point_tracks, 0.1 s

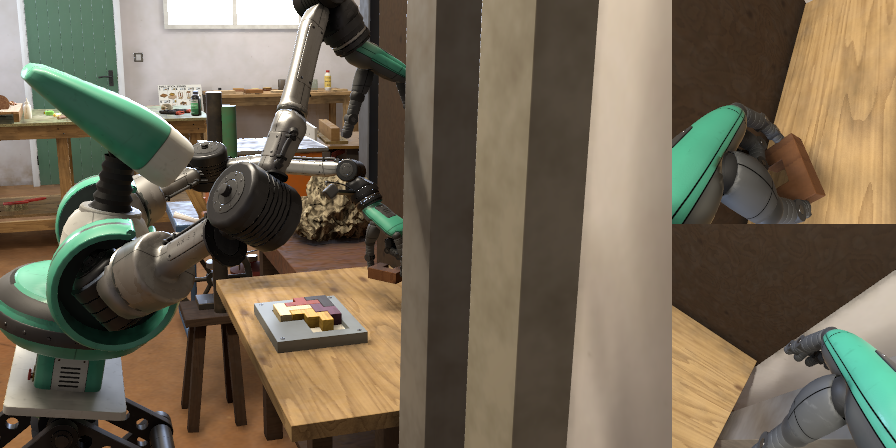R 73 -145 1225, 0 97 24, 96 -7 28, 96, tips 15 -12 123, 21 106 124, 4 106 125, -13 107 122, -28 104 102. L 109 93 1700, 0 97 24, -81 -14 57, 43, tips 15 -6 125, 15 -86 125, 6 -44 64, -10 -41 57, -22 -41 52. Base. Camera 584, 0 -97 -24
0: (383.8, 47.4, 1.196)
1: (346.7, 129.4, 1.208)
2: (418.1, 126.4, 1.241)
3: (0.015, -0.012, 0.123)
4: (0.021, 0.106, 0.124)
5: (0.004, 0.106, 0.125)
6: (-0.013, 0.107, 0.122)
7: (-0.028, 0.104, 0.102)
10: (387.0, 211.6, 1.671)
11: (373.9, 264.2, 1.718)
12: (399.0, 269.4, 1.682)
13: (0.015, -0.006, 0.125)
14: (0.015, -0.086, 0.125)
15: (0.006, -0.044, 0.064)
16: (-0.010, -0.041, 0.057)
17: (-0.022, -0.041, 0.052)
base: (0.000, 0.000, 0.000)

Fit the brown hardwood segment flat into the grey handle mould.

0: (383.8, 47.5, 1.196)
1: (346.8, 129.5, 1.208)
2: (418.2, 126.4, 1.241)
10: (371.6, 215.9, 1.624)
11: (359.9, 271.4, 1.661)
12: (382.3, 273.9, 1.644)
13: (0.018, -0.046, 0.117)
14: (0.019, -0.046, 0.116)
15: (0.006, -0.045, 0.063)
17: (-0.021, -0.041, 0.052)
